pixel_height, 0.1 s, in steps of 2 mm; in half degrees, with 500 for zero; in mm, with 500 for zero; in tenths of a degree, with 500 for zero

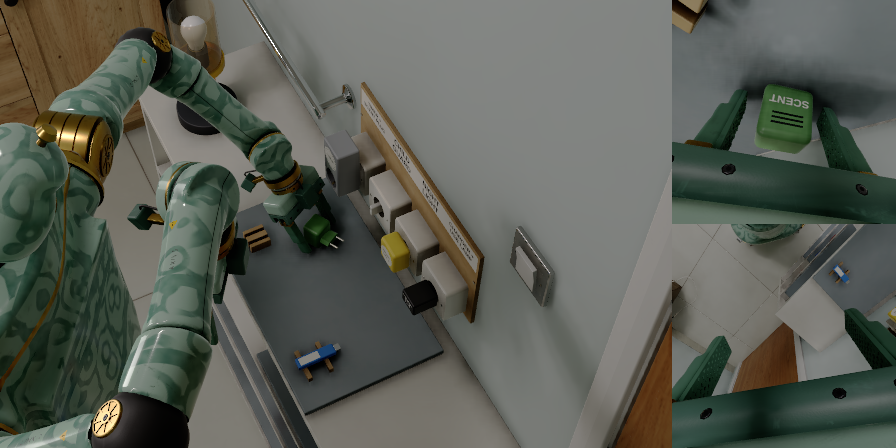R -174 1192 732, 0 100 0, 13 0 99, 110. L -72 1696 1176, 40 87 -28, 57 0 82, 68. Base. Camera 2507, -2 82 58, 100 2 0

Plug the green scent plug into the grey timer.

R217294657 L316231406500501500460 B500500500
